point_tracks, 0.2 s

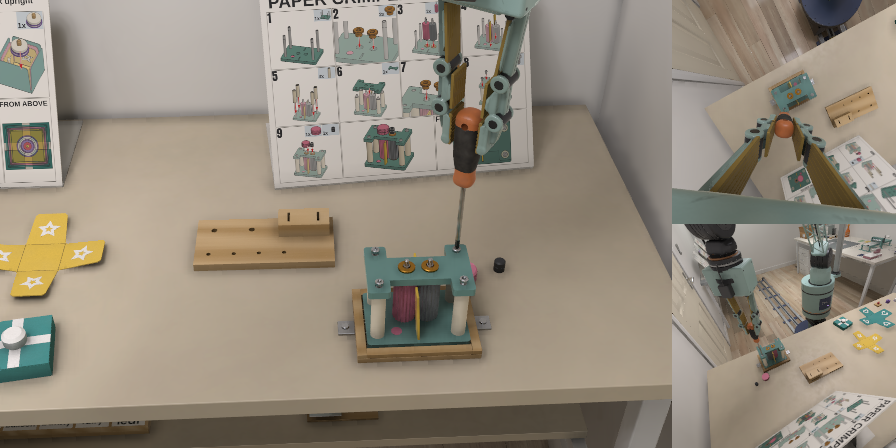R 154 -113 1050, 0 78 63, -84 -34 42, 31. Base. Camera 869, 0 -77 -63
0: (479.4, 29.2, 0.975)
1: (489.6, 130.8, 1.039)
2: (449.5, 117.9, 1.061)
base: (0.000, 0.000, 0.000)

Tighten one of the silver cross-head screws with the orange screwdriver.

0: (478.8, 27.7, 0.975)
1: (487.4, 125.0, 1.047)
2: (450.5, 121.0, 1.054)
